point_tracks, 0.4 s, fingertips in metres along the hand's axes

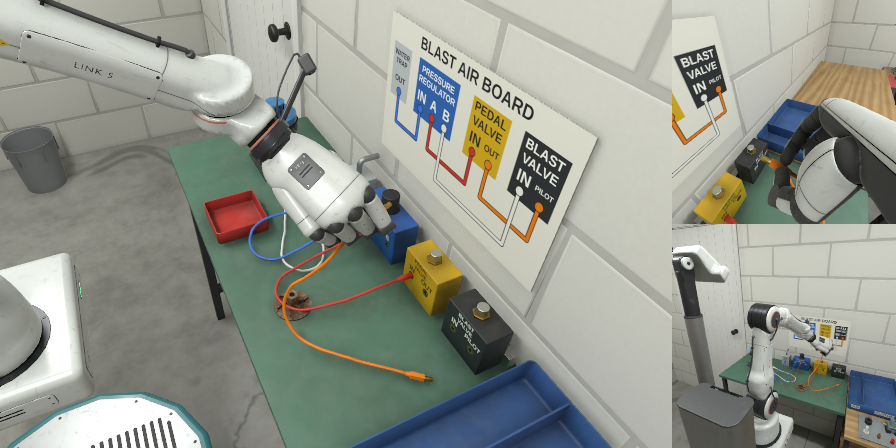R 58 -5 757, 47 42 78, 56 55 -63, 0, tips 26 52 155, 26 78 156, 9 65 88, -14 61 79, -32 60 72. Base. Camera 796, 1 -74 -67
0: (336.5, 182.3, 0.663)
1: (368.5, 216.4, 0.763)
2: (376.2, 223.3, 0.750)
3 thumb: (0.026, 0.052, 0.155)
4 index: (0.026, 0.078, 0.156)
5 middle: (0.009, 0.065, 0.088)
6 ring: (-0.014, 0.061, 0.079)
7 little: (-0.032, 0.060, 0.072)
base: (0.000, 0.000, 0.000)

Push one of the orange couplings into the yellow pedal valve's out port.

0: (358.2, 221.3, 0.728)
1: (380.1, 252.7, 0.827)
2: (385.9, 261.0, 0.815)
3 thumb: (0.027, 0.061, 0.151)
4 index: (0.028, 0.070, 0.152)
6 ring: (-0.015, 0.061, 0.079)
7 little: (-0.031, 0.059, 0.072)
